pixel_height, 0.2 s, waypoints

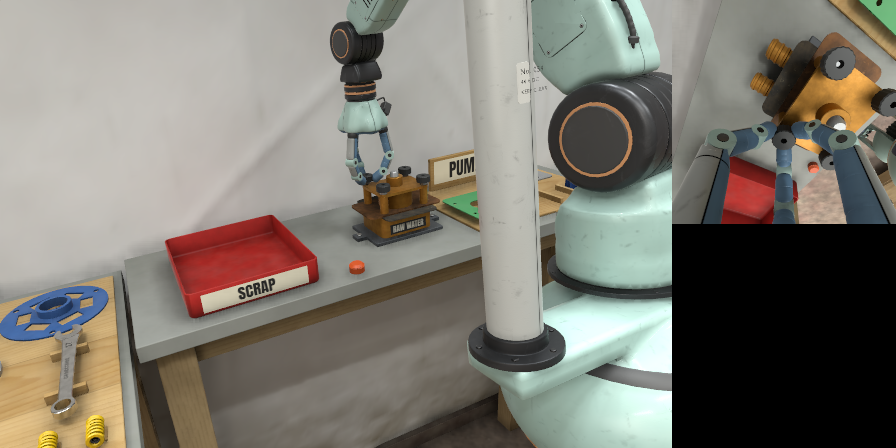R 34 299 964, 0 100 -1, 43 -1 -90, 19, tips 0 -18 146, 15 9 146, -15 9 146. Base. Camera 408, -3 38 92, 100 9 0

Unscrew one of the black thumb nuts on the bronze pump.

R365174110500512500486t500502499i498498499m502498499 B500500500
